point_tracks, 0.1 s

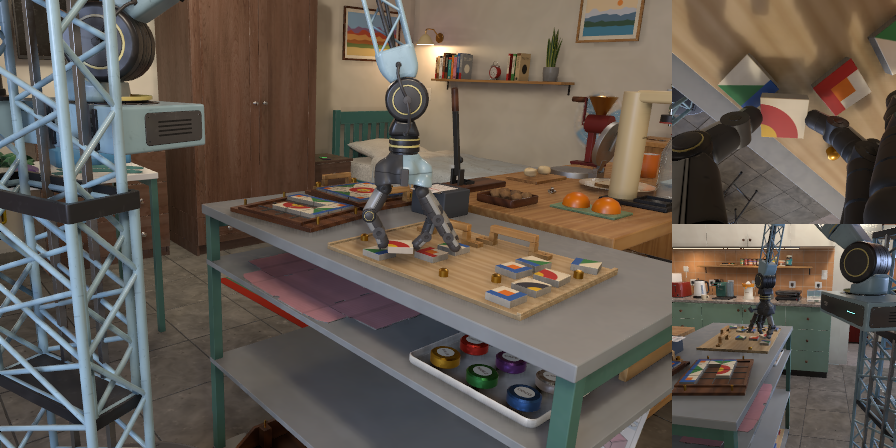R 131 30 1130, -1 97 26, 100 3 -7, 45, tips 0 -36 176, 30 109 169, 0 33 178, -30 106 172. Camera 373, 3 -97 -26
0: (402.0, 179.5, 1.099)
1: (383.5, 237.3, 1.133)
2: (415.8, 238.2, 1.128)
3: (0.000, -0.036, 0.176)
4: (0.030, 0.109, 0.169)
5: (0.000, 0.033, 0.178)
6: (-0.030, 0.106, 0.172)

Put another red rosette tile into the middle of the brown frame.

0: (388.2, 169.2, 1.137)
1: (375.3, 225.5, 1.172)
2: (399.5, 226.2, 1.165)
3: (0.000, -0.027, 0.174)
4: (0.030, 0.105, 0.171)
5: (0.000, 0.020, 0.175)
6: (-0.030, 0.108, 0.170)
